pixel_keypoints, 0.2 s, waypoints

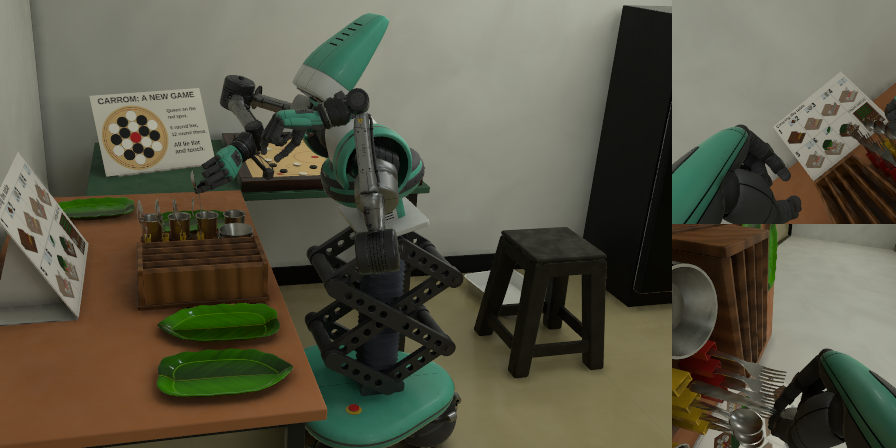R -343 -89 1904, -85 53 -6, 24 29 -93, 0, tips 15 35 124, 16 55 126, 7 44 68, -10 41 60, -21 40 55. L -142 -158 1680, -51 81 28, 85 45 27, 8, tips 15 -30 125, 15 -63 126, 7 -44 74, -10 -40 66, -21 -39 59. Base. Camera 816, 4 -93 -36

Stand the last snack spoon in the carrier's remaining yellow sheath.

R405417502363451502364453502t500504499i501495498m500500501r500500500l500500500 L462323500442398500429387499t501501500i500499500m500500500r500500500l500500500 B500500499
